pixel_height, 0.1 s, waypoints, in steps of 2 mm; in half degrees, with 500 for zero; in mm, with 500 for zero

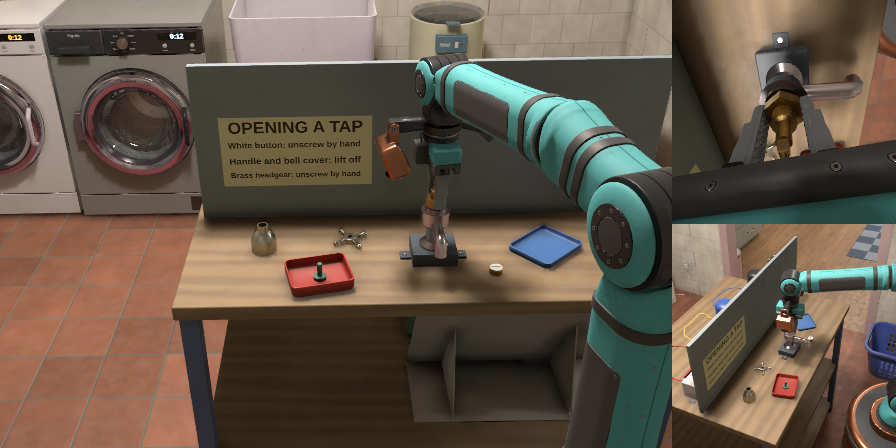R 173 668 1191, 0 100 0, 14 0 -99, 33. Camera 1646, -1 52 86, 100 2 0

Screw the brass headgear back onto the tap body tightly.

R436196489500571500492
